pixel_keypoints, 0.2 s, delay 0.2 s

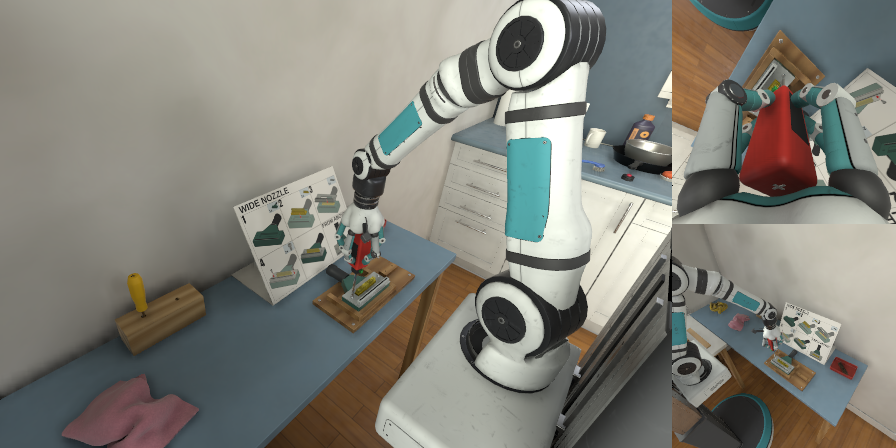R 57 78 923, -9 84 53, -57 -48 67, 39, tips 0 -30 145, 26 -9 144, 15 21 144, -15 22 144, -26 -8 144. Base. Camera 753, 8 -84 -53

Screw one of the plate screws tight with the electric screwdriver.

R527486502526551507515537497t500522488i473506484m492480489r510477487l528508483 B500500500
